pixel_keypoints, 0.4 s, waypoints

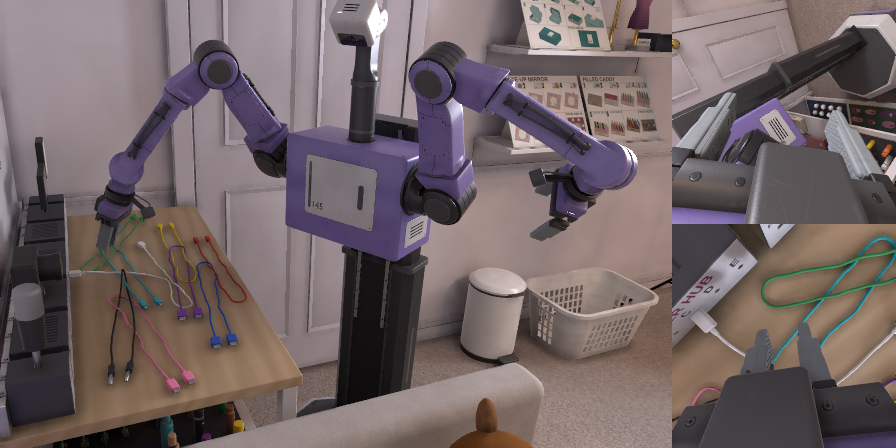R -584 45 1452, -38 85 37, 12 -35 93, 29. L 419 -24 1161, -22 36 91, -24 88 -41, 94. Base. Camera 675, 5 -93 -36

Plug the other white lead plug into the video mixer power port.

R297455538284513553300506546 L738444500 B500500500
